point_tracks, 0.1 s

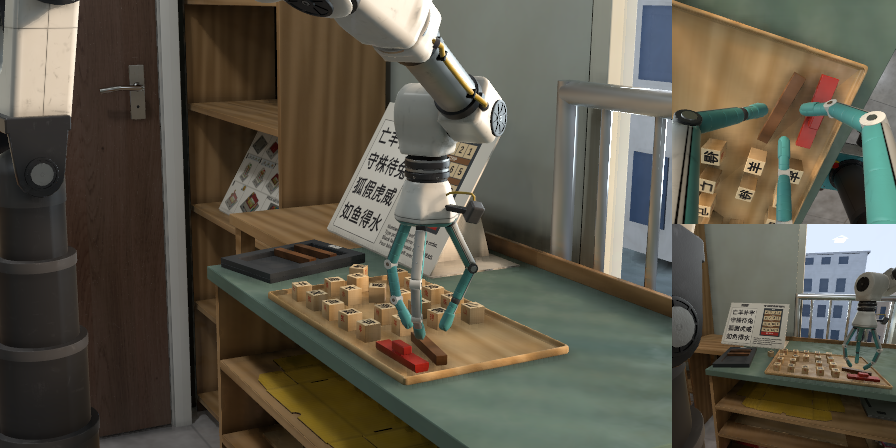R 121 138 1412, 0 98 22, -97 5 -24, 42, tips 0 -28 199, 24 14 199, -24 14 200. Base. Camera 1267, 0 -98 -22
0: (424.9, 238.5, 1.386)
1: (444.7, 321.8, 1.419)
2: (401.6, 325.3, 1.404)
3: (0.000, -0.028, 0.199)
4: (0.024, 0.014, 0.199)
5: (-0.024, 0.014, 0.200)
base: (0.000, 0.000, 0.000)

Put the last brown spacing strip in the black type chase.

0: (425.1, 251.2, 1.389)
1: (442.2, 334.1, 1.422)
2: (404.4, 337.4, 1.408)
3: (0.000, -0.024, 0.200)
4: (0.020, 0.012, 0.199)
5: (-0.019, 0.011, 0.200)
